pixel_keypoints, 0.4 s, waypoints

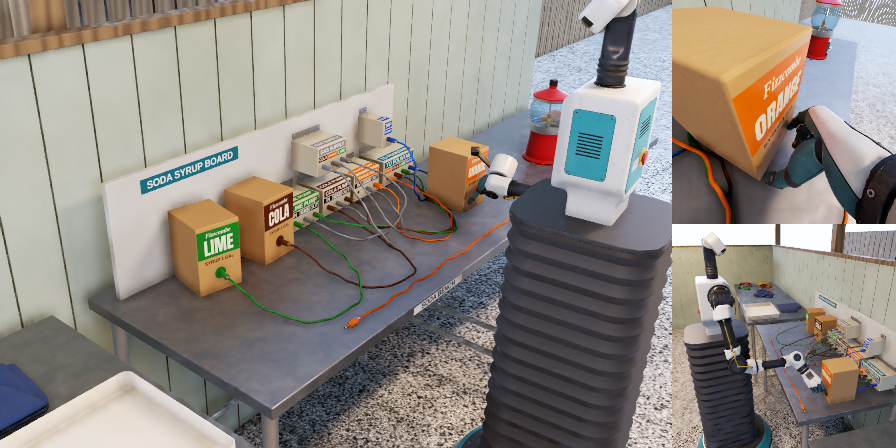R 462 -92 2465, -44 65 62, 51 -38 77, 52, tips 15 3 125, 11 96 124, 6 44 74, -10 40 66, -22 40 59. Base. Camera 1053, 1 -90 -44

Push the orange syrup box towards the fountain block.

R657418501632460503638451498t500500500i509483502m500500500r500500500l500500500 B500500500
